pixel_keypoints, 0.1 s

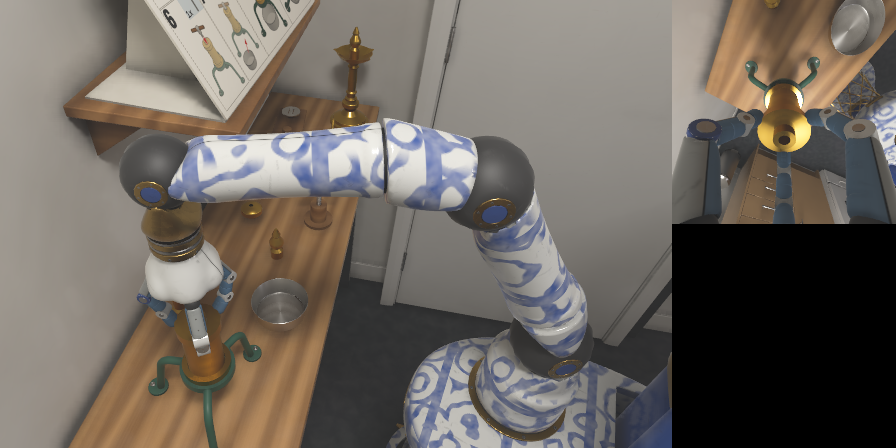R -184 131 666, -4 72 69, 99 13 -8, 53, tips 0 -34 146, 30 18 145, -30 17 145. Base. Camera 773, 5 -72 -69

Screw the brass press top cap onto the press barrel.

R347557504341643503383652505t500518494i475487490m524487490 B500500500
